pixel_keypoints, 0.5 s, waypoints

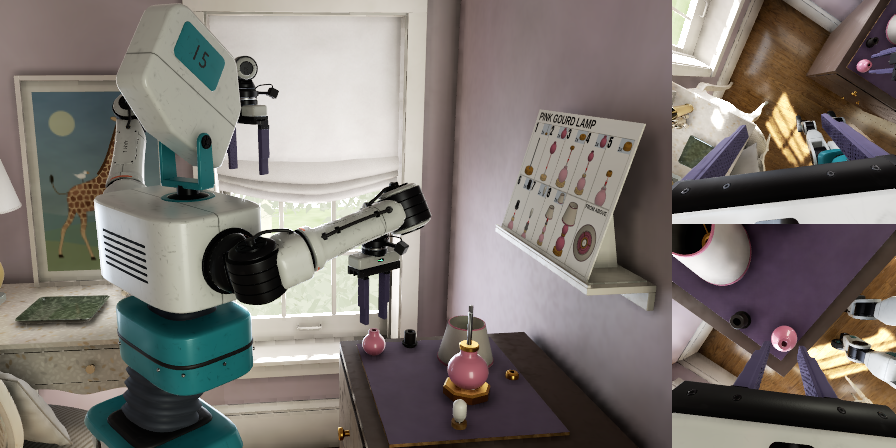R 94 229 1494, 0 97 24, -80 15 -58, 48. L -237 -153 1624, 0 97 24, 70 17 -70, 128. Base. Camera 1544, 0 -97 -25

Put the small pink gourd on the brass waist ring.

R538586504548649504527660504 L410347500 B500500500
